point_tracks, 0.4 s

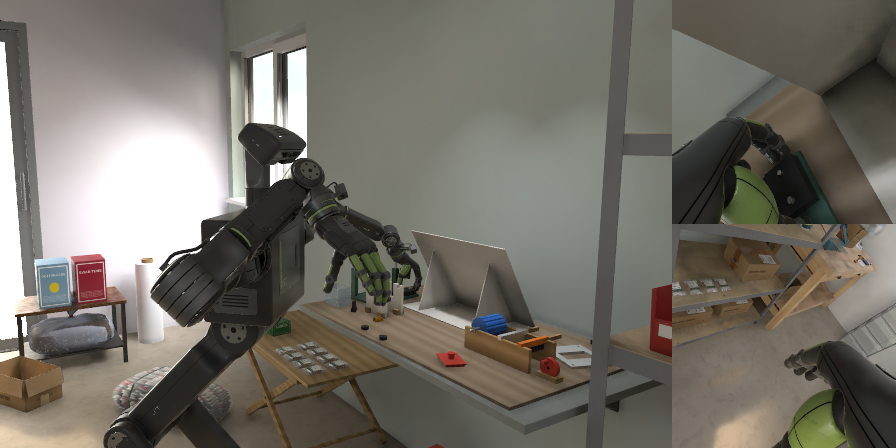R 35 121 1015, 0 99 14, 84 8 -54, 96, tips 15 -12 123, 21 106 124, 4 106 125, -13 107 122, -28 104 102. L 266 235 2099, -8 99 15, -79 3 -62, 65, tips 15 -7 124, 23 -86 125, 7 -87 126, -10 -40 65, -22 -39 57. Base. Camera 571, 0 -99 -14
0: (355.1, 224.0, 0.998)
1: (327.4, 286.1, 1.046)
2: (383.3, 295.4, 0.984)
3: (0.015, -0.012, 0.123)
4: (0.021, 0.106, 0.124)
5: (0.004, 0.106, 0.125)
6: (-0.013, 0.107, 0.122)
7: (-0.028, 0.104, 0.102)
10: (410.4, 255.0, 2.081)
11: (398.9, 287.9, 2.073)
12: (415.1, 285.7, 2.125)
13: (0.015, -0.007, 0.124)
14: (0.023, -0.086, 0.125)
15: (0.007, -0.087, 0.126)
16: (-0.010, -0.040, 0.065)
17: (-0.022, -0.039, 0.057)
base: (0.000, 0.000, 0.000)

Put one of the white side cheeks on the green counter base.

0: (355.0, 224.2, 0.998)
1: (327.3, 286.3, 1.046)
2: (383.2, 295.6, 0.984)
10: (411.6, 252.4, 2.023)
11: (399.8, 286.3, 2.015)
12: (416.4, 284.0, 2.068)
16: (-0.010, -0.040, 0.066)
17: (-0.021, -0.039, 0.059)
